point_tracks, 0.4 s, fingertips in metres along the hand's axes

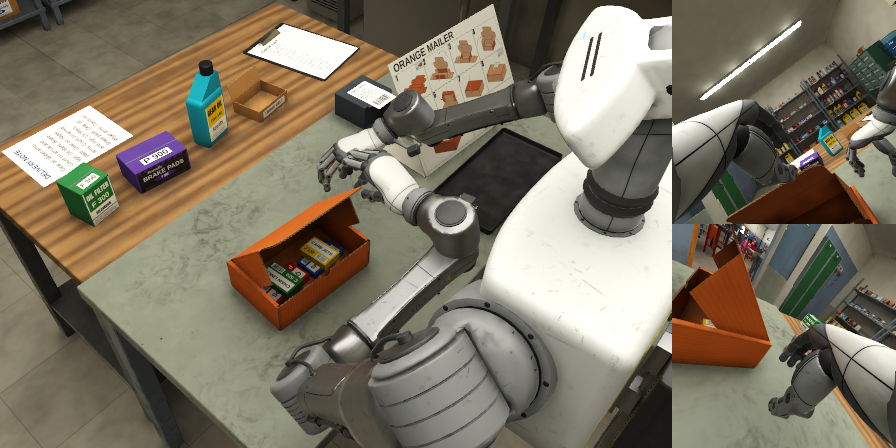R 16 -91 1457, -24 73 64, -95 -4 -31, 60, tips 12 13 134, 25 88 135, 6 89 135, -11 89 131. L 47 -81 1157, -49 8 86, 47 86 18, 36, tips 14 -25 134, 25 -77 135, 6 -77 135, -11 -77 131. Base. Camera 1087, -1 -69 -73
0: (355.5, 142.2, 1.380)
1: (358.0, 185.1, 1.469)
2: (325.7, 183.0, 1.445)
3 thumb: (0.012, 0.013, 0.134)
4 index: (0.025, 0.088, 0.135)
5 middle: (0.006, 0.089, 0.135)
6 ring: (-0.011, 0.089, 0.131)
10: (398.2, 169.1, 1.053)
11: (367.3, 192.6, 1.162)
12: (353.4, 166.2, 1.152)
13 thumb: (0.014, -0.025, 0.134)
14 index: (0.025, -0.077, 0.135)
15 middle: (0.006, -0.077, 0.135)
16 ring: (-0.011, -0.077, 0.131)
base: (0.000, 0.000, 0.000)

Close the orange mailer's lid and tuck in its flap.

0: (342.6, 154.5, 1.404)
1: (342.1, 202.2, 1.475)
2: (310.0, 195.3, 1.453)
3 thumb: (0.012, 0.012, 0.134)
4 index: (0.025, 0.089, 0.135)
10: (397.3, 169.7, 1.052)
11: (366.5, 192.9, 1.161)
12: (352.6, 166.6, 1.150)
14 index: (0.024, -0.077, 0.135)
15 middle: (0.006, -0.076, 0.135)
